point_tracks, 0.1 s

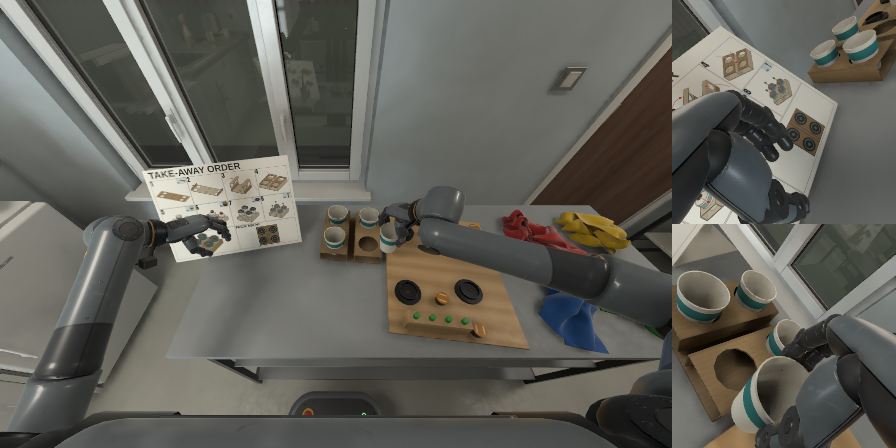R 164 28 660, 1 67 74, -38 -68 62, 57, tips 16 9 124, 27 82 124, 6 83 125, -13 40 63. L -341 58 641, 21 54 81, -60 73 -33, 44, tips 17 -17 124, 26 -77 124, 6 -77 124, -15 -77 121. Base. Head 0 49. Camera 654, 0 -66 -75
0: (398.9, 202.4, 0.571)
1: (397.9, 242.1, 0.636)
2: (383.9, 223.5, 0.684)
3: (0.016, 0.009, 0.124)
4: (0.027, 0.082, 0.124)
5: (0.006, 0.083, 0.125)
6: (-0.013, 0.040, 0.063)
10: (184.0, 220.0, 0.543)
11: (207.0, 251.8, 0.630)
12: (224.3, 234.9, 0.651)
13: (0.017, -0.017, 0.124)
14: (0.026, -0.077, 0.124)
15: (0.006, -0.077, 0.124)
16: (-0.015, -0.077, 0.121)
base: (0.000, 0.000, 0.000)
head: (0.001, 0.849)

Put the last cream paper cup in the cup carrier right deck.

0: (381.6, 194.9, 0.585)
1: (381.6, 232.0, 0.657)
2: (369.5, 218.5, 0.693)
3: (0.017, 0.014, 0.124)
4: (0.027, 0.079, 0.124)
5: (0.006, 0.081, 0.124)
6: (-0.013, 0.041, 0.063)
10: (183.8, 220.1, 0.543)
11: (206.9, 251.9, 0.630)
12: (224.2, 235.0, 0.652)
14: (0.027, -0.077, 0.124)
head: (-0.001, 0.850)
